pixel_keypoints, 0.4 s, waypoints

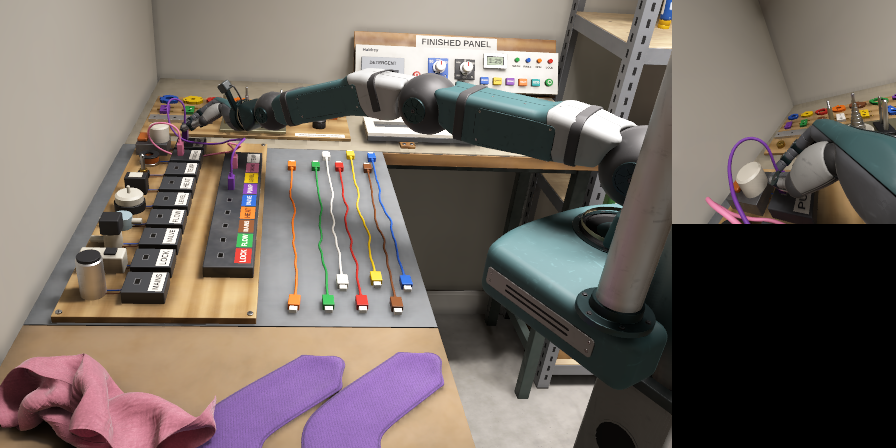R -322 -214 1424, -90 39 18, -5 -52 85, 0, tips 16 37 124, 16 56 125, 6 44 74. Base. Camera 608, 6 -87 -49

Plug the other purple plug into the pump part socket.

R400329505351366506352361506t499501500i500501501m500500500 B500500501
